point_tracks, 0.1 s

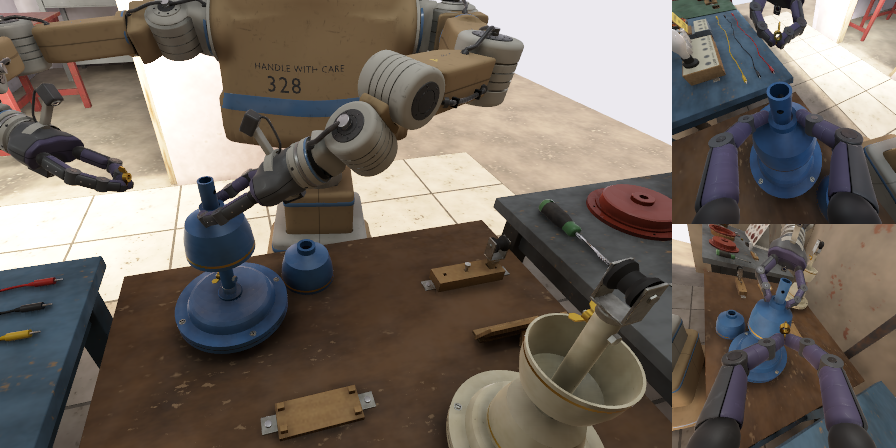R -305 -58 533, 90 43 -1, -16 32 -93, 0, tips 0 -6 146, 0 7 146. L -171 -27 534, -85 29 43, 19 -59 78, 28, tips 0 21 145, 0 -23 146. Base. Camera 1263, 1 -79 -61
0: (42.4, 145.5, 0.534)
1: (123.3, 180.5, 0.542)
2: (113.4, 183.6, 0.524)
3: (0.000, -0.006, 0.146)
4: (0.000, 0.007, 0.146)
10: (281.1, 174.5, 0.482)
11: (221.1, 195.0, 0.553)
12: (206.1, 213.8, 0.515)
13: (0.000, 0.021, 0.145)
14: (0.000, -0.023, 0.146)
base: (0.000, 0.000, 0.000)

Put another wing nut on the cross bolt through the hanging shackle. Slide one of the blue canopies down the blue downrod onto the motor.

0: (42.4, 145.6, 0.534)
1: (123.3, 180.6, 0.542)
2: (113.4, 183.7, 0.524)
3: (0.000, 0.004, 0.141)
4: (0.000, -0.009, 0.138)
10: (282.7, 194.3, 0.500)
11: (222.3, 214.6, 0.565)
12: (212.4, 227.9, 0.539)
13: (0.000, -0.002, 0.136)
14: (0.000, 0.011, 0.130)
